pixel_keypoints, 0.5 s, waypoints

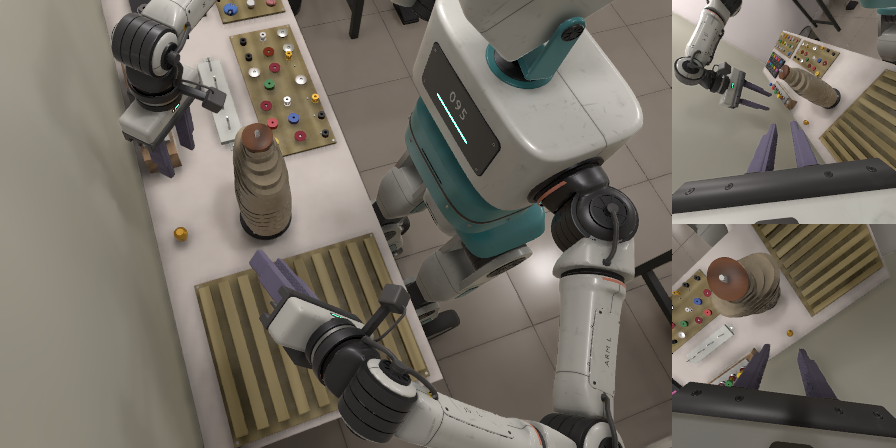R -268 -115 848, -14 40 91, -42 81 -42, 51. L -90 57 680, -50 -44 74, 65 37 66, 25. Base. Camera 1057, 8 -39 -92

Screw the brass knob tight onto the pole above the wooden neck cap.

R326385595333416577334463584 L474637500
